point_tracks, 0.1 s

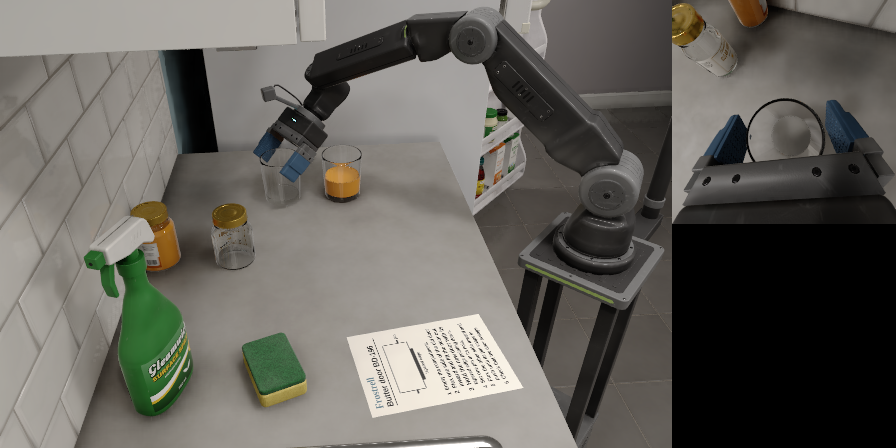R -118 -121 1160, -60 80 1, -58 -45 68, 94. Camera 636, -2 -82 -56
0: (311.8, 112.8, 1.158)
1: (290.4, 172.9, 1.121)
2: (261.0, 151.2, 1.199)

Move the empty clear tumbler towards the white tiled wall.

0: (315.1, 103.8, 1.151)
1: (293.2, 163.9, 1.114)
2: (263.9, 142.5, 1.192)
